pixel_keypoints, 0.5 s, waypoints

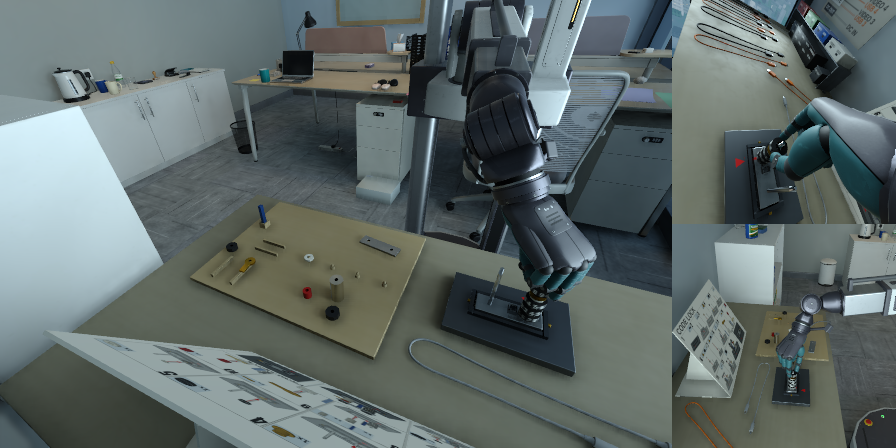R 297 85 436, 14 77 62, 42 53 -74, 5, tips 15 30 122, 15 68 123, 7 33 76, -8 29 69, -17 31 61. Base. Camera 443, -6 -81 -59

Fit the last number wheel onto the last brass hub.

R731498511696586505709600514t500502500i500498500m500500500r500500499l501500501 B500500500
